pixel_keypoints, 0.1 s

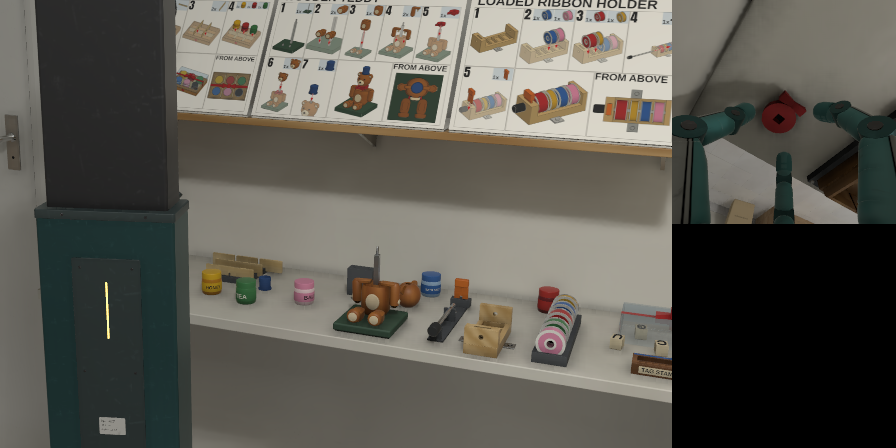R -481 52 2212, -2 97 24, -20 23 -95, 67, tips 0 -41 152, 37 21 153, -36 21 153. Base. Camera 641, 2 -97 -24

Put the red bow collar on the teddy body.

R304460500312525499299537502t500502500i498499500m502499500 B500500500
